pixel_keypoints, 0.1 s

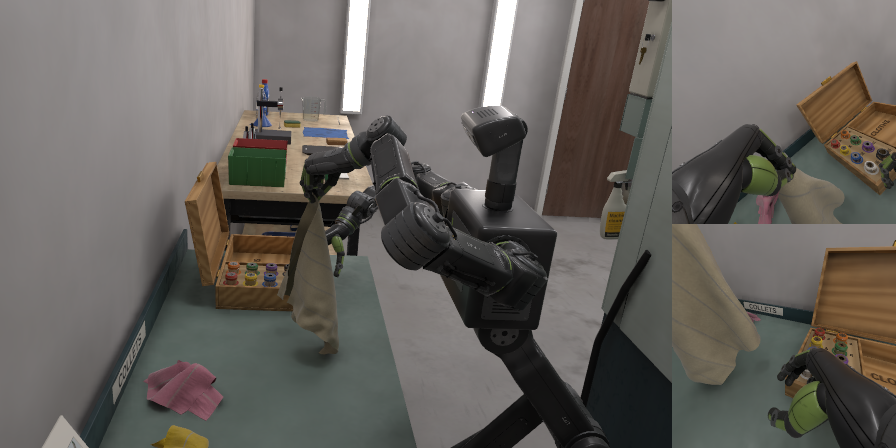R -26 127 1606, 2 96 -27, -98 -3 -20, 39, tips 15 20 124, 24 74 125, 6 74 125, -10 40 66, -22 39 59. L -47 -62 1335, -27 81 52, 93 36 -6, 0, tips 14 -42 124, 22 -45 124, 6 -47 126, -10 -43 56, -22 -42 51. Base. Camera 792, 7 -94 -35

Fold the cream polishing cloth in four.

R482496504497560504473559502t500499500i500500500m500500500r500500499l500500500 L492376498482450498475444499t505469483i496513493m498517490r500500500l500500500 B500500500
